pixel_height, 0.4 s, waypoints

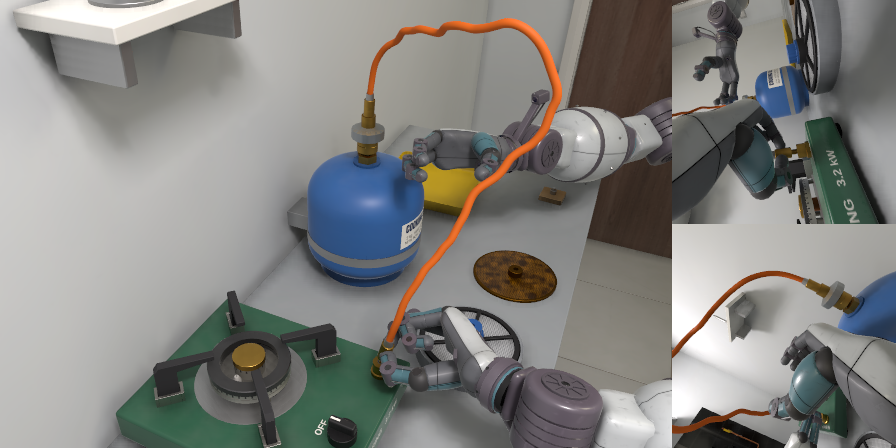R 172 414 776, -27 -14 -95, -96 0 28, 65, tips 21 15 153, 30 101 154, 6 100 154. L 66 595 592, -92 31 25, -20 19 -96, 2, tips 23 -42 133, 27 -72 135, 8 -56 78. Base. Camera 700, 0 55 83, 100 -1 0

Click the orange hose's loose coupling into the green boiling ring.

R450167286501500500500t500500500i500500500m500498500 L375347101490500487498t505478489i505522486m500500500 B500500500
